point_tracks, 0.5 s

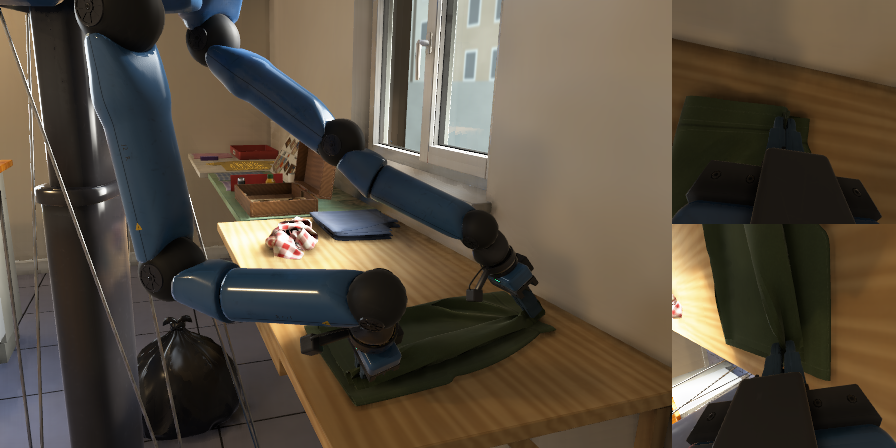R 48 226 842, -1 59 81, 42 74 -53, 8. L 399 172 1080, 59 72 36, 32 21 -92, 4. Base. Camera 1264, 2 -97 -25
0: (370.5, 333.0, 0.745)
1: (361.5, 357.1, 0.849)
2: (369.3, 372.5, 0.835)
10: (502.5, 266.4, 1.037)
11: (534.3, 309.2, 1.069)
12: (526.4, 305.0, 1.092)
base: (0.000, 0.000, 0.000)

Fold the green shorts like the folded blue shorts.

0: (367.2, 333.4, 0.740)
1: (360.5, 352.7, 0.848)
2: (366.6, 366.8, 0.836)
10: (502.3, 265.6, 1.037)
11: (533.2, 307.6, 1.072)
12: (526.7, 304.2, 1.091)
